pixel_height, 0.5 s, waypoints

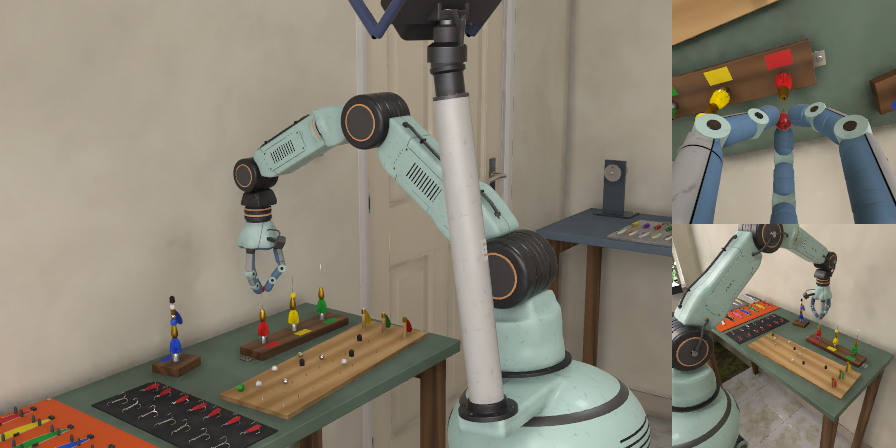R -178 527 1765, 0 100 -1, -100 0 -9, 11, tips 0 -13 146, 11 6 146, -12 7 146. Base. Camera 679, -1 22 98, 100 2 0

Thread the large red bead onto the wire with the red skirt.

R261301114500500500489t500501499i499499499m501499499
